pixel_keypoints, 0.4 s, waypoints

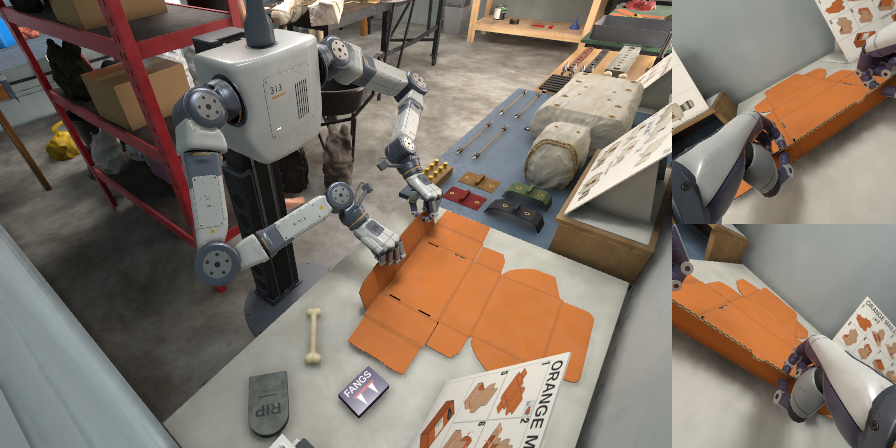R 142 103 976, 25 82 51, 78 15 -61, 0, tips 17 35 106, 20 49 106, 6 47 65, -10 43 56, -22 42 50. L 255 -6 1094, 3 94 34, -67 -24 71, 0, tips 18 -37 105, 20 -51 107, 6 -46 63, -10 -43 56, -22 -42 51. Base. Camera 1555, -5 -76 -65

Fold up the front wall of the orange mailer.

R537499514542555512549558511t501512492i502491493m500498499r500500500l500500500 L586438503579496507587499500t501488494i501511492m500500501r500500500l500500500 B500500500
